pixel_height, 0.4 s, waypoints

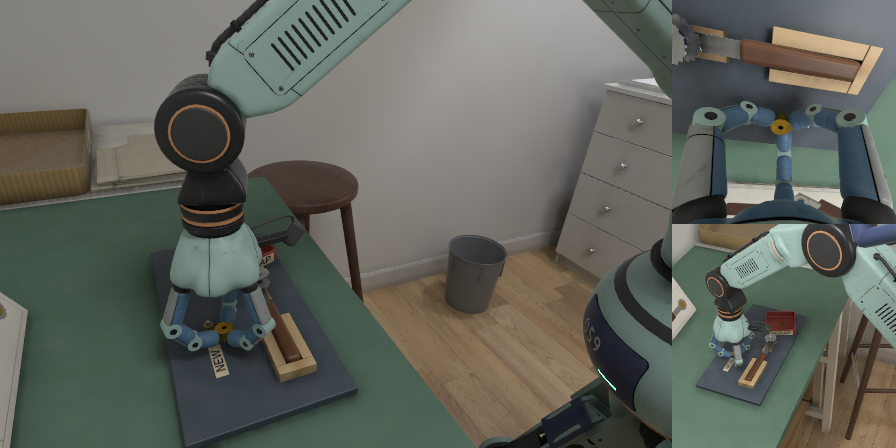R -112 367 392, 0 100 -1, 6 -1 -100, 16, tips 0 -20 132, 12 7 132, -13 7 132. Base. Camera 396, 2 48 88, 100 -4 0

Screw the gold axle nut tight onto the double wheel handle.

R224334035500501500485t500504498i497497498m503496497 B499500500
